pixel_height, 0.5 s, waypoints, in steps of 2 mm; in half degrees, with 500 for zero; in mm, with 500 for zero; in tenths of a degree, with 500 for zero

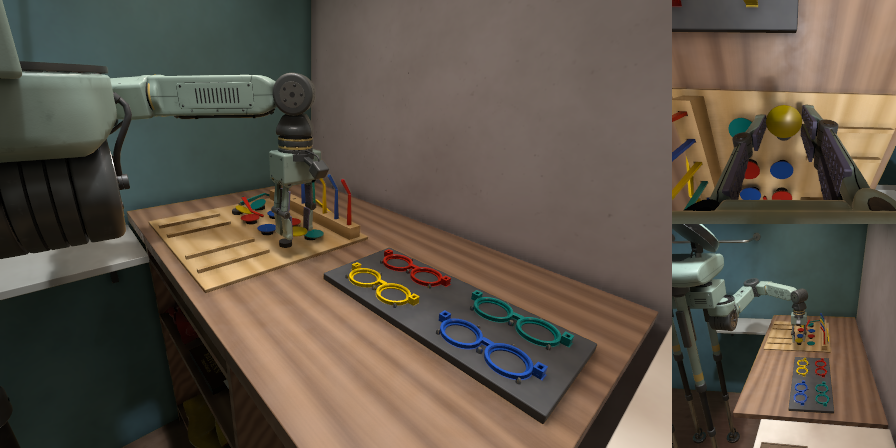R -72 266 650, 0 100 0, -76 0 -65, 45. Base. Camera 1135, 1 37 93, 100 -3 0

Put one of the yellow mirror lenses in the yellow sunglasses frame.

R375247443500500500495
